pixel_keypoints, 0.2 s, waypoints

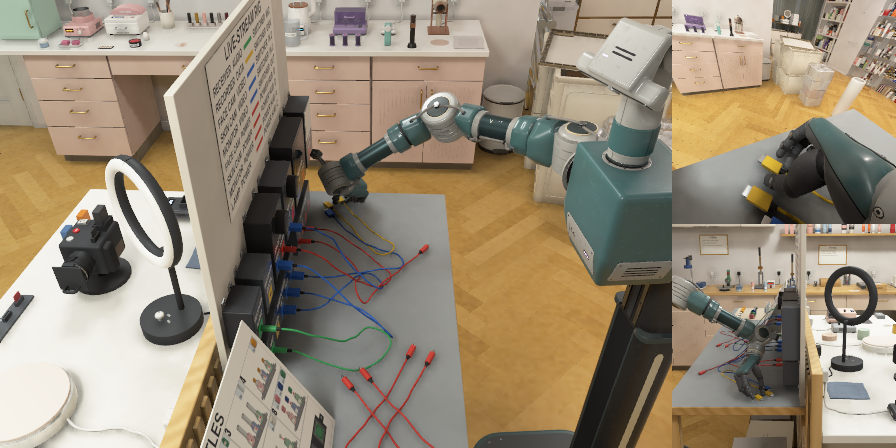R 26 -76 1753, -22 51 83, 78 -42 46, 20, tips 22 18 126, 21 59 125, 5 46 118, -10 40 66, -21 39 60. Base. Camera 972, -3 -81 -58

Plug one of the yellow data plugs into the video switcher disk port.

R517427501501467498516455503t495481498i500500500m500500500r500500499l500500500 B500500499
